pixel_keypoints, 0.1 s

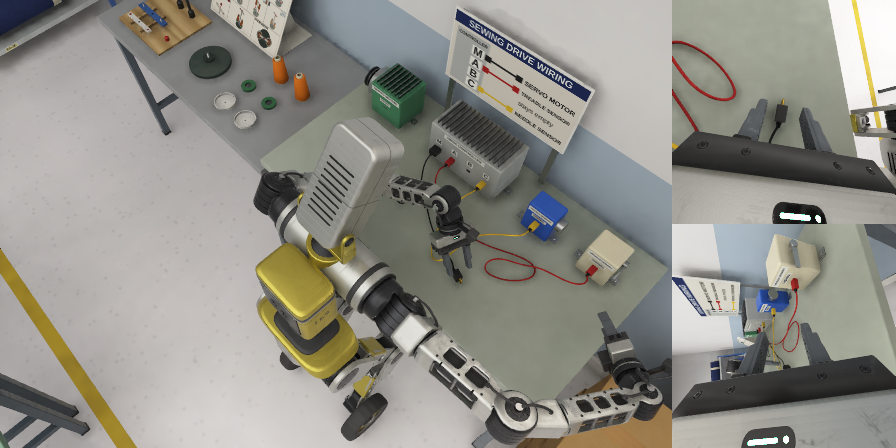R 632 236 1307, 2 -61 79, 42 73 55, 46. L 333 117 1511, 26 86 44, -92 36 -15, 46. Base. Camera 1451, -5 -49 -87

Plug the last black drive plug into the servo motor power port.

L613507502610570501632556501 B500500500
